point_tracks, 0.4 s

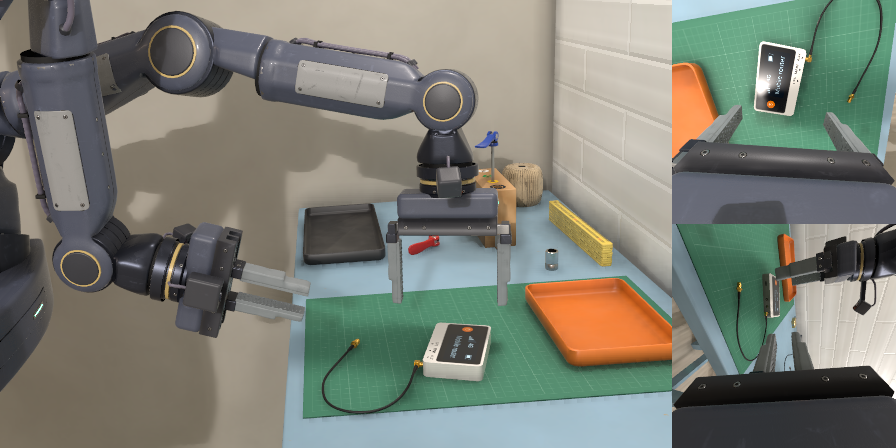R -43 82 810, 97 23 3, 23 -92 -31, 20. L 133 81 876, 4 98 19, -98 0 22, 110. Camera 1238, -7 -95 -31
0: (186.7, 273.2, 0.806)
1: (291.1, 314.7, 0.816)
2: (298.8, 282.1, 0.804)
10: (446.6, 190.6, 0.852)
11: (393.2, 290.6, 0.890)
12: (505.0, 292.8, 0.862)

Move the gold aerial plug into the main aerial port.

0: (186.9, 273.4, 0.806)
1: (291.3, 314.9, 0.816)
2: (299.1, 282.3, 0.804)
10: (450.2, 219.9, 0.859)
11: (396.8, 317.7, 0.897)
12: (507.8, 321.3, 0.868)
